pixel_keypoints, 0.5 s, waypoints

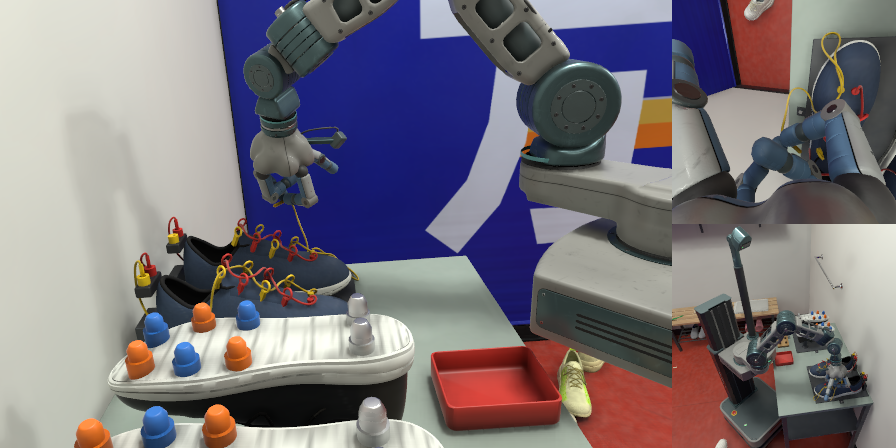R -91 -34 949, 1 76 65, -67 49 -56, 84, tips 0 -126 136, 7 0 131, 0 -23 98, -8 0 130. Base. Camera 433, -7 -94 -34

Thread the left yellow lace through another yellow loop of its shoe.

R453420479461482487434526470t500500500i495500497m500500501r507500492 B500500501
